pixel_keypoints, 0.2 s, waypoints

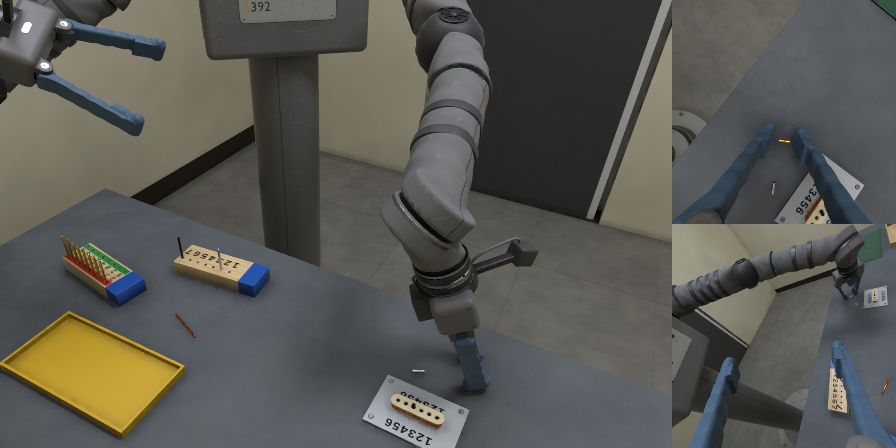R -252 -184 670, 88 26 39, -2 85 -52, 124. L 179 186 665, 33 78 53, -2 56 -83, 25. Camera 548, 1 -82 -57

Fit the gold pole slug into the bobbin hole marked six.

R210239499 L615619501637727510632701492
